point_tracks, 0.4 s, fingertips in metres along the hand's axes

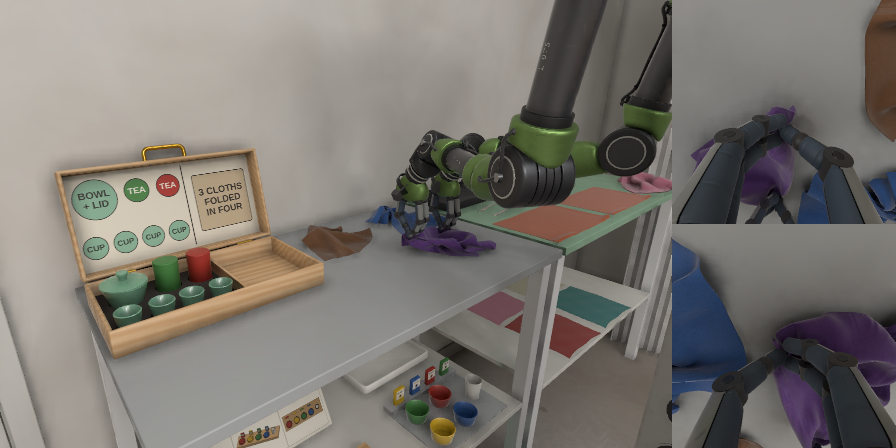R 311 0 1239, 1 95 33, 56 26 -78, 0, tips 0 -6 145, 12 8 146, -12 6 147. L 197 18 1126, 1 94 33, -70 -23 68, 0, tips 0 4 145, 12 -6 146, -12 -7 147. Base. Camera 1290, -1 -95 -32
0: (444.5, 182.9, 1.200)
1: (439.0, 222.1, 1.247)
2: (444.2, 223.9, 1.231)
3 thumb: (0.000, -0.006, 0.145)
4 index: (0.012, 0.008, 0.146)
5 middle: (-0.012, 0.006, 0.147)
10: (411.2, 185.8, 1.087)
11: (406.0, 228.9, 1.133)
12: (412.2, 230.7, 1.120)
13 thumb: (0.000, 0.004, 0.145)
14 index: (0.012, -0.006, 0.146)
15 middle: (-0.012, -0.007, 0.147)
base: (0.000, 0.000, 0.000)

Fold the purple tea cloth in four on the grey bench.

0: (447.2, 161.9, 1.170)
1: (441.8, 202.9, 1.218)
2: (447.1, 204.5, 1.202)
3 thumb: (0.000, 0.018, 0.131)
4 index: (0.012, -0.008, 0.137)
5 middle: (-0.012, -0.013, 0.137)
10: (406.1, 168.4, 1.075)
11: (401.1, 212.7, 1.122)
12: (407.2, 214.3, 1.108)
13 thumb: (0.000, -0.019, 0.131)
14 index: (0.012, 0.012, 0.137)
15 middle: (-0.012, 0.011, 0.138)
